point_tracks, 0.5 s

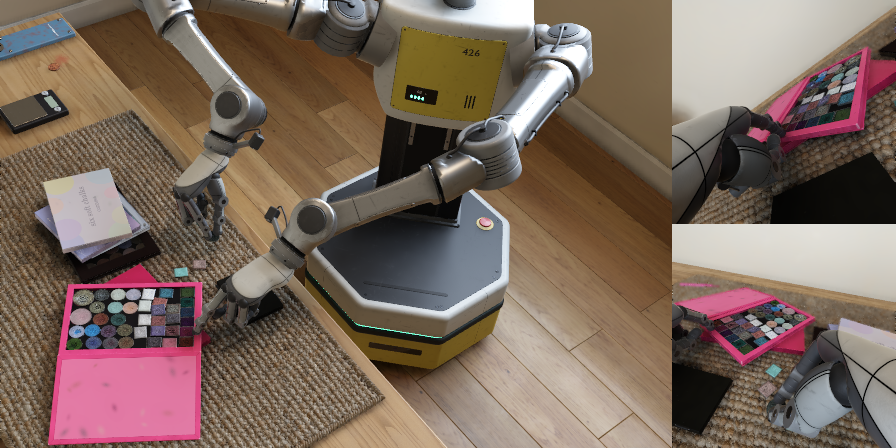R -234 12 1710, 17 89 42, -87 34 -37, 0, tips 16 36 135, 18 56 136, 7 47 77, -11 44 69. L -182 173 1620, -30 79 53, 66 -23 72, 0, tips 27 -85 102, 31 -119 131, 6 -44 71, -10 -41 63. Camera 1319, 8 -68 -73
0: (193.3, 170.0, 1.660)
1: (213.3, 227.8, 1.713)
2: (203.4, 231.5, 1.706)
3: (0.016, 0.036, 0.135)
4: (0.018, 0.056, 0.136)
5: (0.007, 0.047, 0.077)
6: (-0.011, 0.044, 0.069)
10: (248.5, 269.4, 1.556)
11: (235.5, 320.1, 1.627)
12: (227.1, 323.6, 1.613)
13: (0.027, -0.085, 0.102)
14: (0.031, -0.119, 0.131)
15: (0.006, -0.044, 0.071)
16: (-0.010, -0.041, 0.063)

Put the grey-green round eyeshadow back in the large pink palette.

0: (175.1, 181.1, 1.626)
1: (197.1, 239.4, 1.679)
2: (186.9, 243.3, 1.672)
3: (0.017, 0.042, 0.134)
4: (0.018, 0.057, 0.135)
5: (0.007, 0.047, 0.078)
6: (-0.011, 0.044, 0.070)
10: (247.8, 271.3, 1.560)
11: (236.1, 321.4, 1.632)
12: (227.7, 325.1, 1.618)
13: (0.027, -0.085, 0.103)
14: (0.031, -0.111, 0.134)
15: (0.006, -0.044, 0.070)
